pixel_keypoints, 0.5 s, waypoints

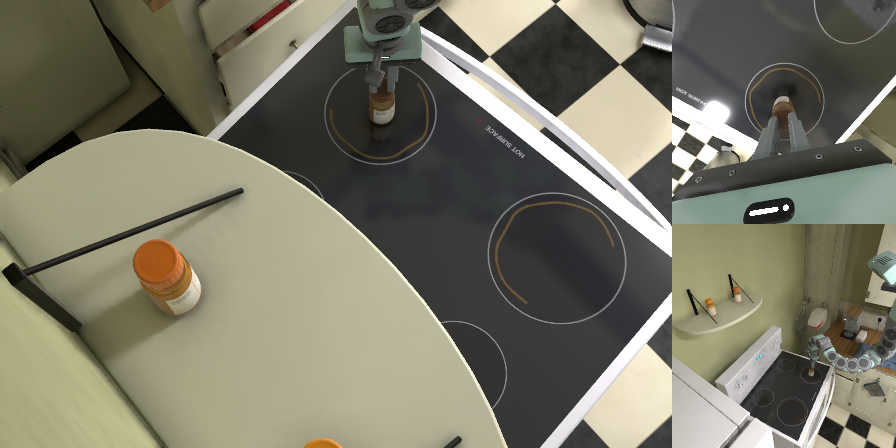R 73 -224 1603, 3 32 95, -100 6 1, 16. Base. Camera 2479, -3 -32 -95

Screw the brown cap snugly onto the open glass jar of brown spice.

R547239510558296508536290510
